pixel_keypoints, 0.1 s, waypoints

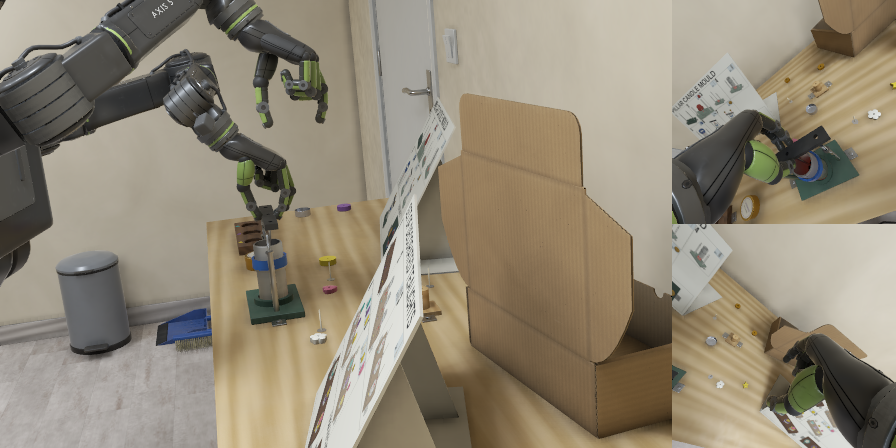R -59 -152 1285, 8 98 15, 99 -9 7, 39, tips 15 10 125, 15 83 125, 6 44 74, -10 41 66, -22 39 59. L -113 -21 1524, 10 96 25, -98 14 -13, 17, tips 15 -29 124, 24 -62 125, 6 -62 125, -10 -42 56, -22 -41 51. Base. Camera 525, -10 -96 -25

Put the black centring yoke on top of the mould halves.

R450209500435341500479335500t500499500i500500500m500500500r500500500l500500499 L425378501427483502440481501t501487496i499507498m499505498r500500500l501501501 B500500500
